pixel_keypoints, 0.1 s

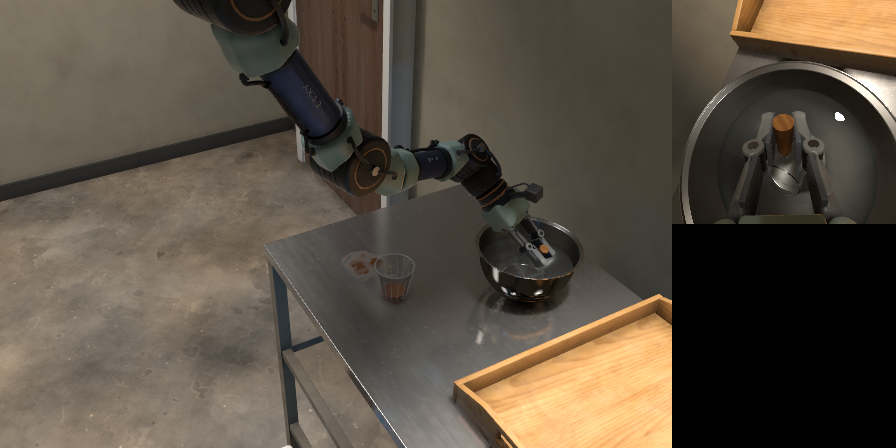R 386 58 1281, 63 77 8, -66 59 -47, 15. Base. Camera 896, -3 -82 -57

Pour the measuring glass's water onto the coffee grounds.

R664473501706541498700551504
